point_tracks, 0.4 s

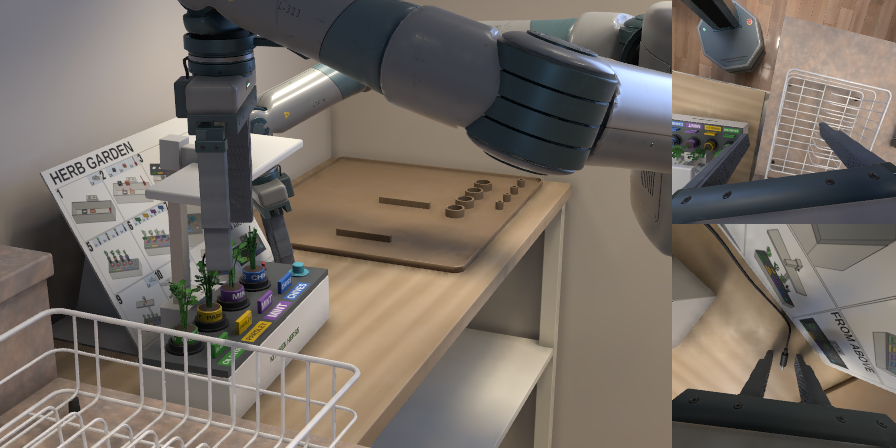R -86 72 1845, 23 89 39, -32 -30 90, 39. L -106 9 1084, 2 94 33, -7 33 -94, 128. Base. Camera 697, -2 -94 -33
0: (267.2, 202.2, 1.798)
1: (289.9, 270.9, 1.818)
2: (280.1, 259.2, 1.871)
10: (223.6, 116.0, 1.044)
11: (217.2, 258.2, 1.015)
12: (240.9, 208.5, 1.154)
base: (0.000, 0.000, 0.000)

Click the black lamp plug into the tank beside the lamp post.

0: (267.9, 203.6, 1.799)
1: (290.4, 272.3, 1.819)
2: (280.6, 260.5, 1.872)
10: (224.0, 115.9, 1.044)
11: (217.6, 258.1, 1.014)
12: (241.3, 208.4, 1.154)
